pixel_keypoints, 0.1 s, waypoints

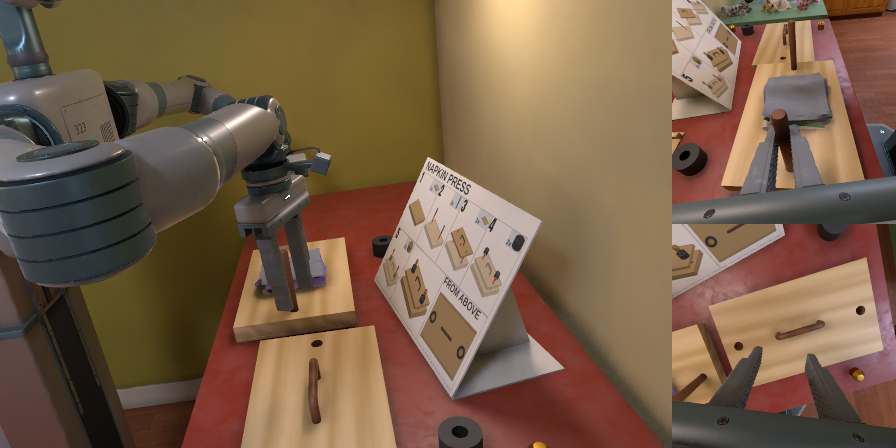R -63 102 802, 18 92 34, -39 38 -84, 59. L -108 -29 1294, 22 82 -53, -97 18 -13, 16. Base. Camera 565, -14 -92 -36

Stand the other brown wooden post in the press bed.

R441491499 L449430502453486503461484501 B500500500
